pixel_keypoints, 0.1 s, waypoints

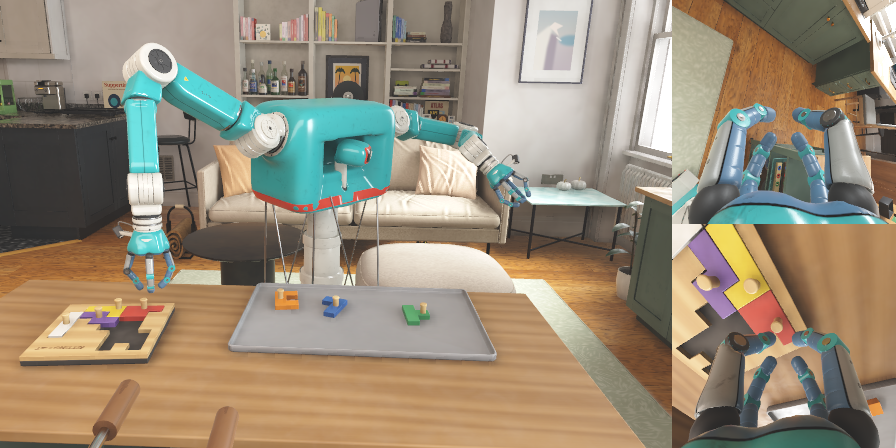R -410 132 1168, -4 97 25, 94 -5 33, 29, tips 0 -21 124, 21 0 123, 0 21 123, -21 0 123. L 566 -77 1610, 63 75 -22, 62 -65 -43, 30, tips 0 22 123, 22 0 123, 0 -21 123, -21 0 123. Base. Camera 533, 2 -96 -27

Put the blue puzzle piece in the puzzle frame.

R356510507345588505371585508t500500500i500500500m500500501r500500500 L656419499690453500677469500i500500500m500500500r500500500 B500500500
